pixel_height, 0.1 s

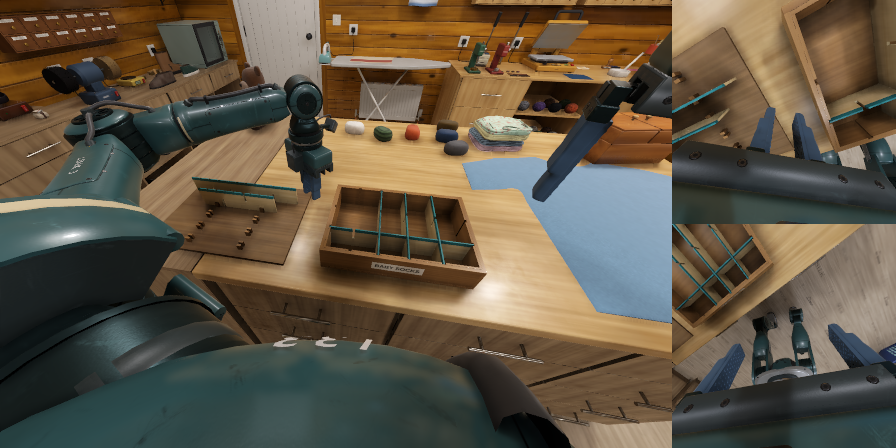R 250 127 142, 0 100 0, 85 0 -52, 110. L -60 338 441, 0 100 0, 66 0 -75, 24. Base. Head 32 46. Camera 457, 0 72 70, 100 0 0

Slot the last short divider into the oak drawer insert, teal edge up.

R630207330 L295187118500520501500 B500500500
